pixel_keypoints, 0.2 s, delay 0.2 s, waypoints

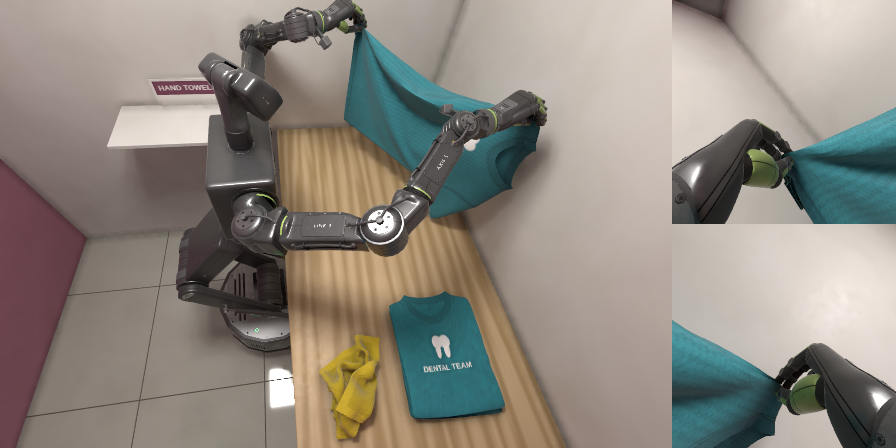R 482 -262 786, 79 20 57, 50 -74 -44, 0, tips 14 42 123, 21 57 126, 4 57 126, -12 49 122, -27 51 109. L 73 -626 1004, 60 -2 80, -57 69 44, 0, tips 20 -49 121, 24 -62 126, 4 -51 123, -13 -52 121, -28 -53 109. Base. Camera 1020, 7 -56 -82

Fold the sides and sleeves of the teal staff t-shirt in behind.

R670315493691349492696342496t504517493i499486495m501493497r500501500l500500500 L504176501524210501528201501t501470480i495528488m501506497r500500500l500500500 B500500500
